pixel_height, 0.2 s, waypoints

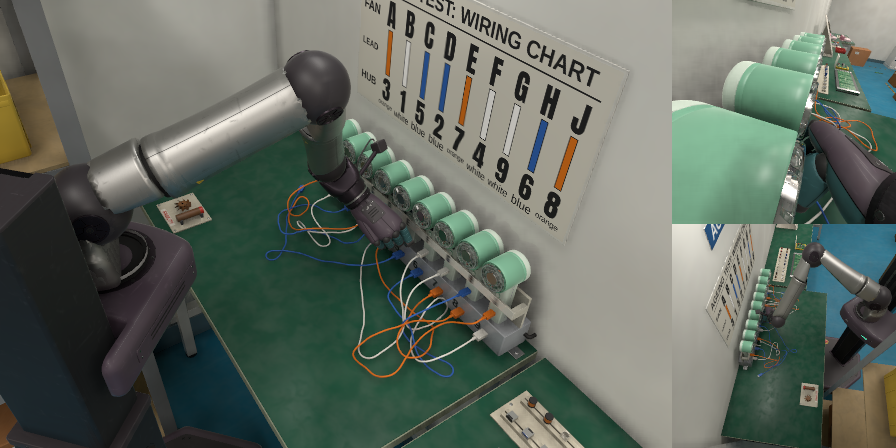R 149 828 905, 42 87 27, 54 0 -84, 3, tips 17 34 106, 18 58 108, 6 45 62, -10 43 56, -22 42 50. Base. Camera 901, 1 66 75, 100 -1 0

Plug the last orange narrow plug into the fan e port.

R401237075501506500498t501508495i502490493m500500501r500500500l501500501
